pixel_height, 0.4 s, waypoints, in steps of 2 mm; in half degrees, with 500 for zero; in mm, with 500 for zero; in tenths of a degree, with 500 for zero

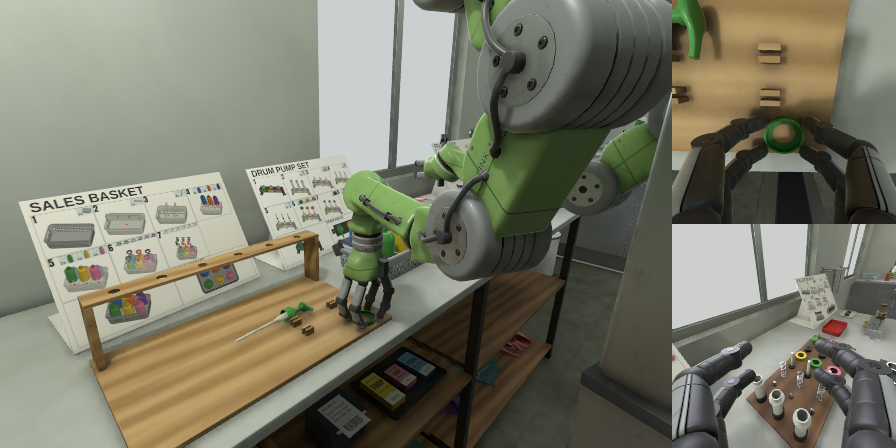R 308 197 1132, 12 24 96, 99 0 -12, 68, tips 18 -42 146, 18 42 146, -18 42 147, -18 -42 147. L 60 411 659, 0 100 0, 73 0 69, 38, tips 19 27 147, 18 -27 146, -18 -26 146, -18 26 146. Base. Camera 1276, 0 31 95, 100 0 0

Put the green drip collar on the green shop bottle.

R434170539500500500501t500500500i500500500m500500500r500500500 L364314431500500500475t500487500i500512501m500511501r500489501 B500500500
